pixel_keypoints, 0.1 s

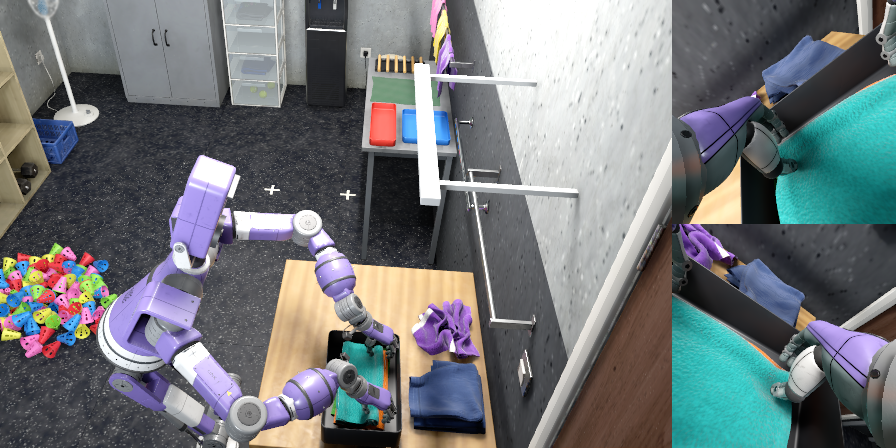R 119 551 1737, 0 76 66, 99 7 -8, 37, tips 15 20 124, 21 73 125, 4 72 125, -13 69 122. L 141 417 1895, 0 75 66, -99 -7 8, 38, tips 15 -20 124, 21 -75 125, 4 -71 125, -13 -72 122. Base. Camera 2391, 2 -75 -66

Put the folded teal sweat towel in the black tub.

R540743500529776500551779499t500494500i500501500m500502500r501505499 L545657500533691500554693499t500506499i500500500m499497500r500498500 B500500500
